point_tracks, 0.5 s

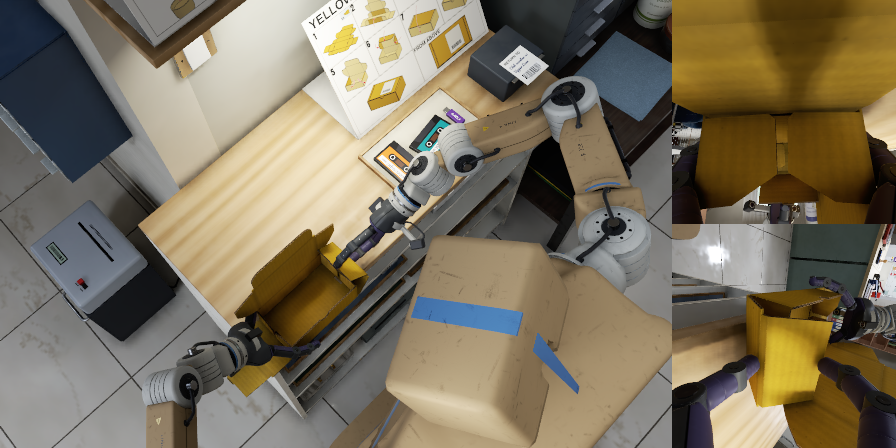R 24 69 1367, -64 69 34, -40 7 -91, 52, tips 0 -30 146, 0 39 147. L -90 191 1374, 61 -27 75, -69 -64 33, 119, tips 0 68 146, 0 -68 147. Base. Camera 1347, -6 -41 -91
0: (388.4, 215.8, 1.326)
1: (354.2, 256.1, 1.399)
2: (339.9, 260.4, 1.334)
3: (0.000, -0.030, 0.146)
4: (0.000, 0.039, 0.147)
10: (246.5, 344.5, 1.284)
11: (266.2, 296.4, 1.397)
12: (313.5, 345.1, 1.351)
13: (0.000, 0.068, 0.146)
14: (0.000, -0.068, 0.147)
base: (0.000, 0.000, 0.000)

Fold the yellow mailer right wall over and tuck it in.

0: (388.3, 216.2, 1.327)
1: (352.9, 256.9, 1.394)
2: (341.5, 260.2, 1.342)
3: (0.000, -0.017, 0.143)
4: (0.000, 0.010, 0.140)
10: (246.8, 344.4, 1.284)
11: (271.4, 301.5, 1.392)
12: (308.4, 339.5, 1.356)
13: (0.000, 0.058, 0.147)
14: (0.000, -0.057, 0.150)
